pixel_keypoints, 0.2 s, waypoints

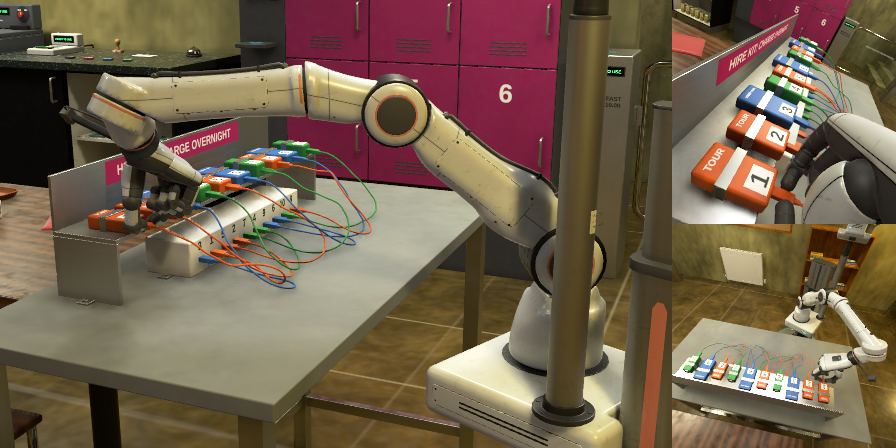R -331 12 1617, -19 91 36, 46 -25 85, 3, tips 22 50 153, 25 84 156, 9 64 89, -14 61 79, -31 60 72. Base. Camera 1401, 0 -96 -28

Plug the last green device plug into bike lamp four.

R319413500306512499316506502t500498500i500501500m500500500r500500500l501500500 B500500500
